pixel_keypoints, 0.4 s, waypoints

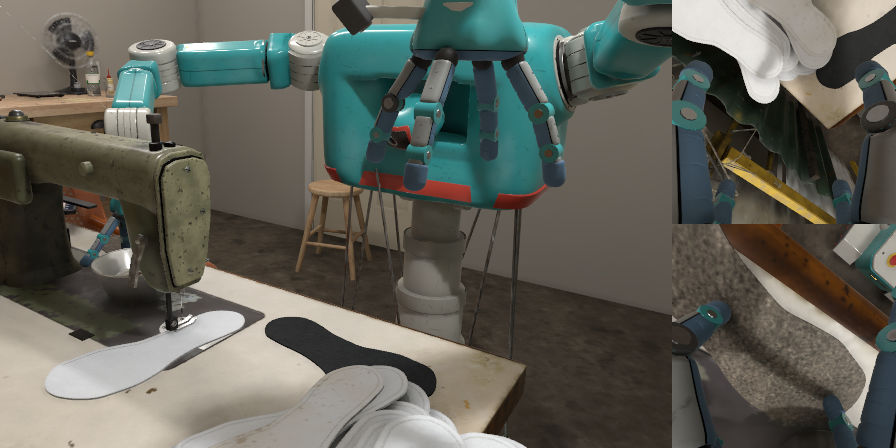R -333 52 955, -1 96 29, 71 21 -67, 104, tips 0 -59 123, 96 0 109, 0 59 123, -95 0 110. L 95 -50 435, -2 96 29, -83 -18 53, 126, tips 0 73 123, 73 0 123, 0 -73 123, -73 0 123. Camera 348, 2 -96 -29

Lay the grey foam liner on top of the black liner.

R300449503292539498322562509t500505500i501500499m500495500r498500498 L632158499538389500714422499
